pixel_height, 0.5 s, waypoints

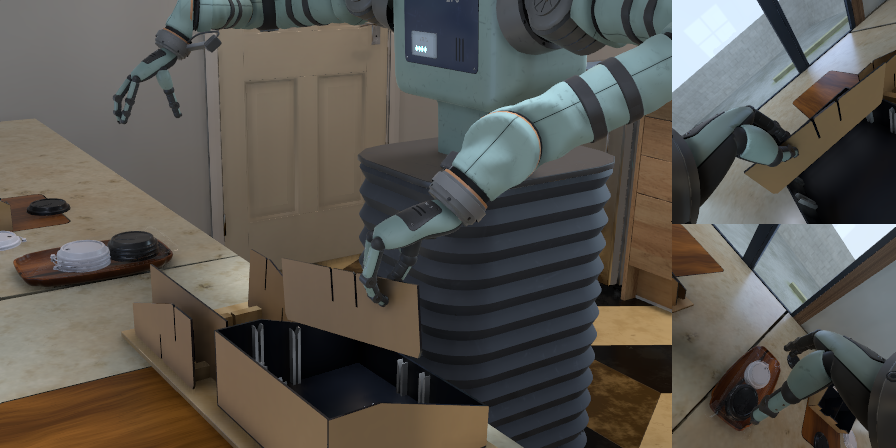R -322 279 1513, 0 100 0, -85 0 -52, 81, tips 13 -10 103, 18 89 104, 3 90 105. L 52 353 877, -19 97 12, 88 11 46, 0, tips 15 -35 104, 18 -46 106, 4 -44 104. Base. Camera 556, 0 30 95, 100 0 0

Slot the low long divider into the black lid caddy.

R149114277t500500500 L382302191511507503501t502483493i499511495m500504498 B500499500
